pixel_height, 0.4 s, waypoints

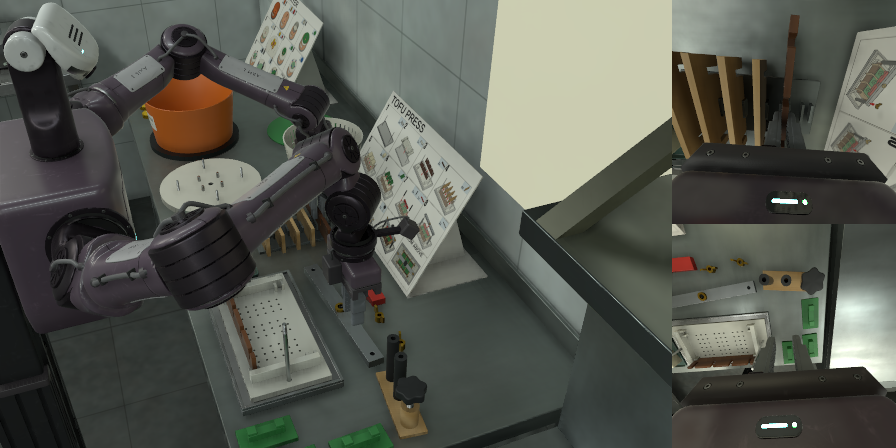R 13 777 854, 0 100 0, 35 1 -94, 24. L -61 959 1396, 0 100 0, 94 0 33, 7. Base. Camera 1008, -1 58 81, 100 2 0

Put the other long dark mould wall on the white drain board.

R353310231 L315196102500500500493 B500500500
